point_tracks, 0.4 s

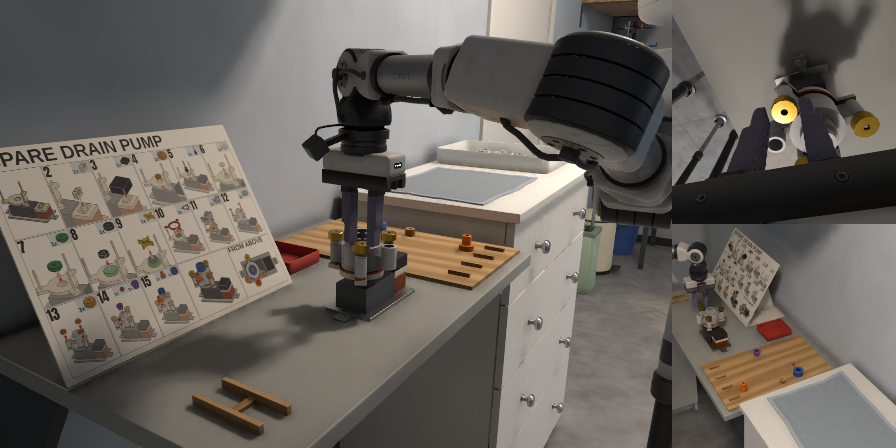R 37 16 847, -1 97 25, -79 -16 59, 28. Base. Camera 363, 1 -97 -26
0: (362.5, 150.6, 0.817)
1: (375.0, 237.5, 0.832)
2: (347.3, 231.7, 0.861)
base: (0.000, 0.000, 0.000)

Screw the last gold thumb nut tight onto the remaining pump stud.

0: (361.9, 150.1, 0.817)
1: (376.0, 232.8, 0.854)
2: (344.4, 235.5, 0.839)
